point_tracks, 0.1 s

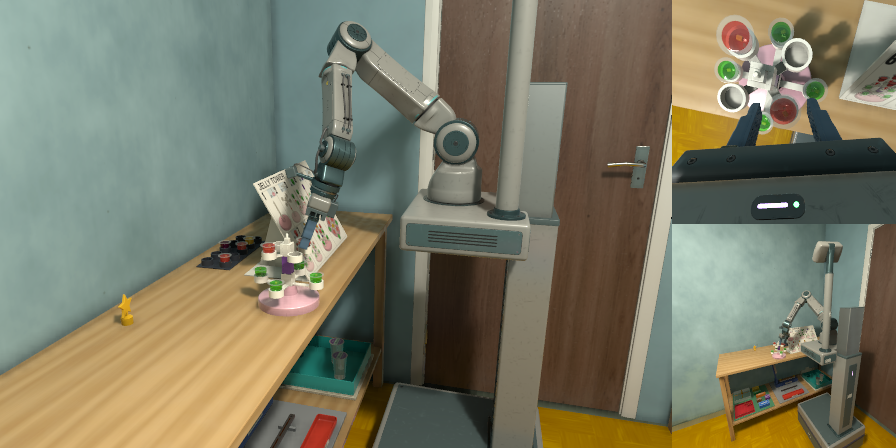R -75 39 1231, -35 90 24, -1 -26 97, 52. Base. Camera 525, 0 -96 -27
0: (321.2, 193.4, 1.202)
1: (303.3, 243.5, 1.196)
2: (304.8, 234.7, 1.266)
base: (0.000, 0.000, 0.000)

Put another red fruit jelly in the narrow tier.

0: (321.1, 193.4, 1.202)
1: (303.2, 243.4, 1.196)
2: (304.8, 234.7, 1.266)
